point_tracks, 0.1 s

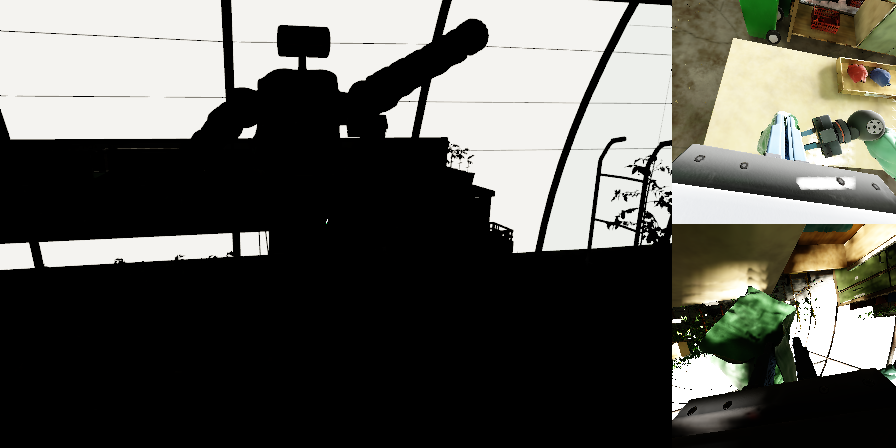R 30 3 1357, 80 19 57, -54 -19 82, 24. L 97 -196 1308, 8 89 -44, -99 3 -13, 2. Base. Camera 1282, 1 -97 -23
0: (311.1, 215.8, 1.289)
1: (349.8, 225.6, 1.339)
2: (341.3, 222.6, 1.375)
10: (365.0, 118.2, 1.361)
11: (365.9, 152.5, 1.306)
12: (373.7, 152.5, 1.309)
base: (0.000, 0.000, 0.000)

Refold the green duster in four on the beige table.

0: (311.0, 215.6, 1.288)
1: (347.7, 224.8, 1.347)
2: (343.2, 223.2, 1.366)
10: (365.0, 118.2, 1.361)
11: (366.2, 152.5, 1.306)
12: (373.3, 152.5, 1.309)
